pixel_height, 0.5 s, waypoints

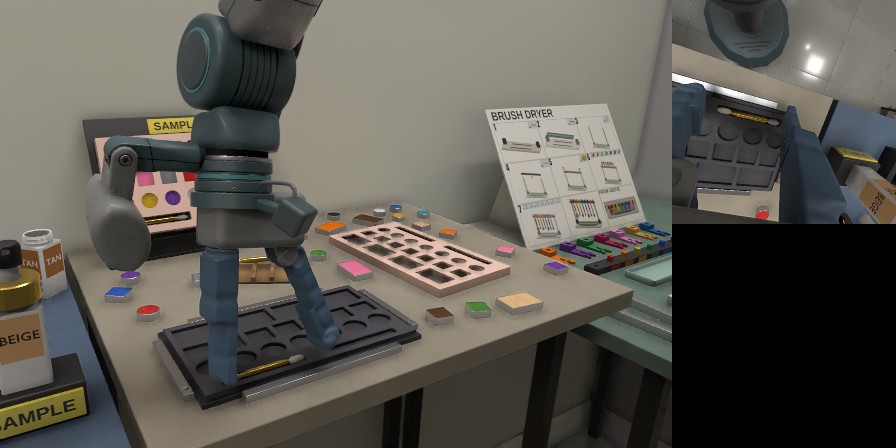R -84 258 404, -1 97 -25, -83 -15 -54, 85. Base. Camera 291, 1 31 95, 100 -2 0

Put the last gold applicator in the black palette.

R228261053500521499500
